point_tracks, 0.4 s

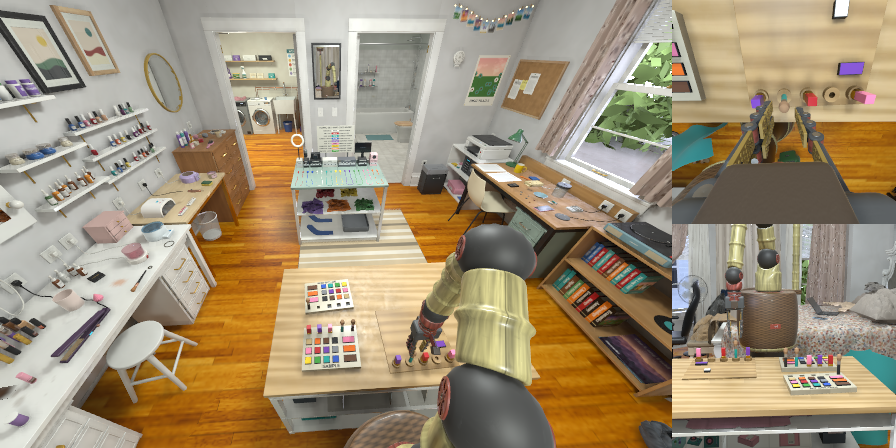R 323 498 899, 0 79 61, 100 -5 7, 35. Base. Camera 1092, 0 -79 -61
0: (422.6, 332.4, 0.826)
1: (408.8, 347.8, 0.897)
2: (422.1, 346.5, 0.901)
base: (0.000, 0.000, 0.000)

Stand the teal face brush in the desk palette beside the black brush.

0: (421.4, 334.5, 0.834)
1: (407.7, 349.6, 0.906)
2: (420.9, 348.3, 0.910)
